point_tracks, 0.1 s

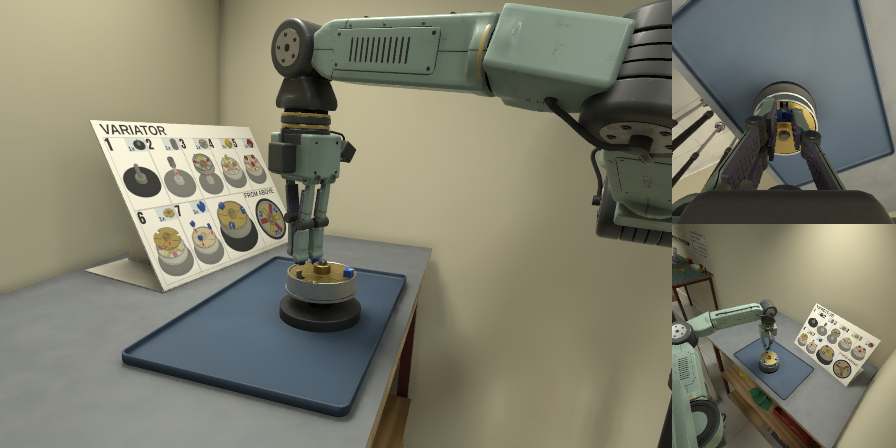R -47 28 580, -5 97 22, -69 -19 70, 16. Base. Camera 273, 5 -97 -22
0: (303.7, 154.3, 0.554)
1: (309.0, 246.6, 0.568)
2: (292.4, 240.7, 0.593)
base: (0.000, 0.000, 0.000)

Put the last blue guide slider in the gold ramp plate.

0: (303.6, 156.5, 0.556)
1: (307.3, 248.0, 0.572)
2: (293.5, 243.0, 0.592)
